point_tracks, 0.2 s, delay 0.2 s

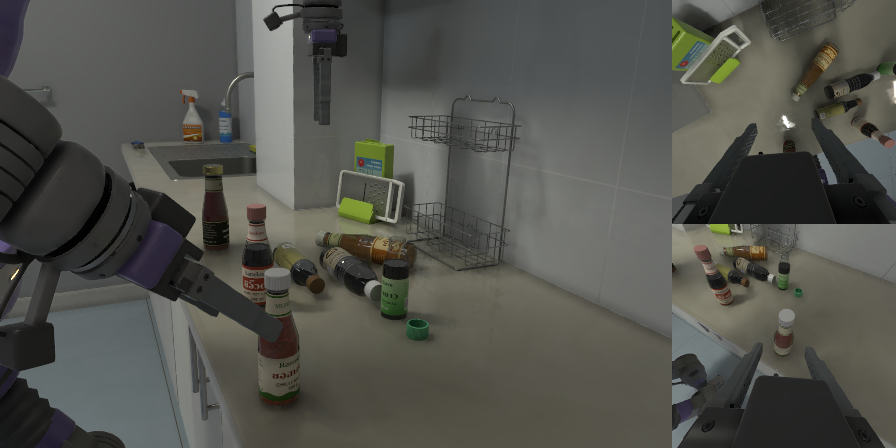R -84 77 453, 45 49 74, 78 18 -60, 62. L -26 -187 922, -1 96 27, 15 27 -95, 80. Camera 303, 1 -96 -27
0: (132.3, 248.4, 0.364)
1: (205.5, 300.4, 0.478)
2: (270.4, 327.7, 0.429)
10: (320.6, 41.5, 0.889)
11: (323.7, 117.1, 0.874)
12: (316.8, 112.7, 0.970)

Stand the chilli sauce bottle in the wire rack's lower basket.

0: (168.3, 272.0, 0.391)
1: (229.5, 315.9, 0.505)
2: (293.1, 343.3, 0.456)
10: (320.5, 41.5, 0.889)
11: (323.7, 117.1, 0.874)
12: (316.8, 112.6, 0.969)
